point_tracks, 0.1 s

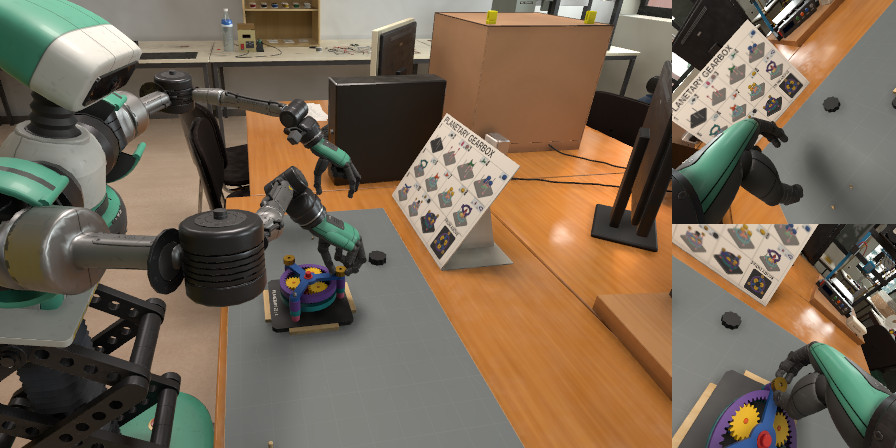R 8 91 967, -2 87 50, 100 -2 7, 16, tips 14 32 123, 24 63 125, 6 62 124, -10 42 56, -22 42 51. L -2 -86 1210, -1 87 49, -99 -6 9, 67, tips 15 -6 124, 24 -88 125, 6 -87 125, -10 -40 66, -21 -39 60. Base. Camera 1377, 2 -87 -49
0: (340.5, 216.5, 0.908)
1: (330.5, 267.2, 0.966)
2: (347.6, 266.7, 0.969)
3: (0.014, 0.032, 0.123)
4: (0.024, 0.063, 0.125)
5: (0.006, 0.062, 0.124)
6: (-0.010, 0.042, 0.056)
7: (-0.022, 0.042, 0.051)
10: (334.5, 146.0, 1.152)
11: (317.5, 189.0, 1.214)
12: (350.6, 190.9, 1.206)
13: (0.015, -0.006, 0.124)
14: (0.024, -0.088, 0.125)
15: (0.006, -0.087, 0.125)
16: (-0.010, -0.040, 0.066)
17: (-0.021, -0.039, 0.060)
base: (0.000, 0.000, 0.000)

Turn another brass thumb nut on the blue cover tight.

0: (340.9, 216.2, 0.909)
1: (335.4, 265.7, 0.972)
2: (344.4, 268.3, 0.964)
3: (0.019, 0.058, 0.112)
4: (0.021, 0.049, 0.120)
5: (0.006, 0.052, 0.120)
6: (-0.010, 0.043, 0.055)
7: (-0.021, 0.041, 0.051)
10: (334.6, 146.3, 1.153)
11: (317.6, 189.3, 1.215)
12: (350.5, 191.3, 1.207)
14: (0.024, -0.087, 0.125)
